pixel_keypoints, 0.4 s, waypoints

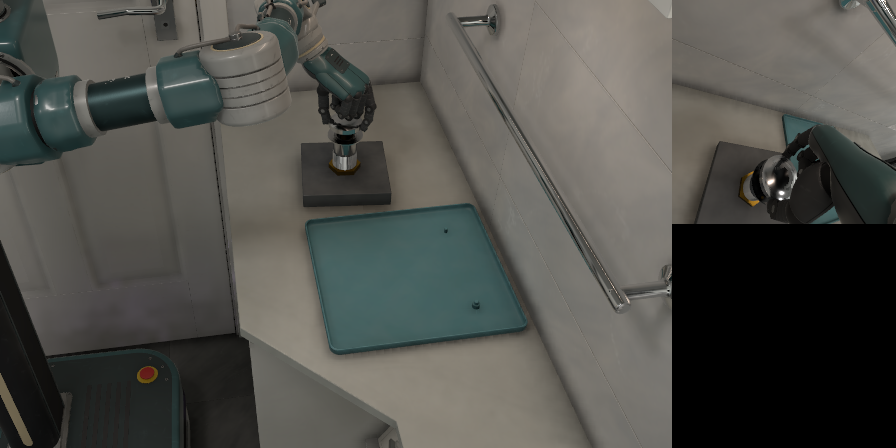R 17 -179 1309, -1 74 68, 93 25 -25, 33, tips 11 13 124, 16 79 125, 6 45 63, -10 42 56, -22 41 51. Base. Camera 879, 1 -74 -67

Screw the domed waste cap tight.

R511253499499340498520347501t509530494i502467491m500500500r500501499l500500500 B500500500
